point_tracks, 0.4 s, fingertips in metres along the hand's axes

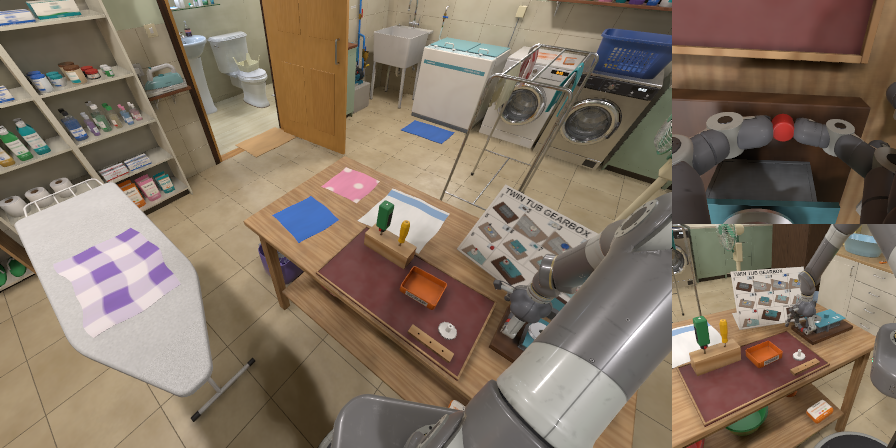R 552 315 880, 0 70 72, 65 -54 53, 14, tips 0 -20 157, 30 94 176, 0 17 160, -30 94 176. Base. Camera 1680, 0 -70 -72
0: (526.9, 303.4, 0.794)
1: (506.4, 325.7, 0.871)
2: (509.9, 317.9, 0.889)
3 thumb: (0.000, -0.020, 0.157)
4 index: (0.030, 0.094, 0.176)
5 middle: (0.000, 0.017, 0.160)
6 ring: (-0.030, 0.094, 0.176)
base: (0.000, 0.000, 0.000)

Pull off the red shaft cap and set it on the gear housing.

0: (527.0, 303.4, 0.794)
1: (505.8, 327.2, 0.868)
2: (510.6, 316.4, 0.893)
3 thumb: (0.000, -0.029, 0.158)
4 index: (0.030, 0.107, 0.169)
5 middle: (0.000, 0.026, 0.159)
6 ring: (-0.030, 0.107, 0.169)
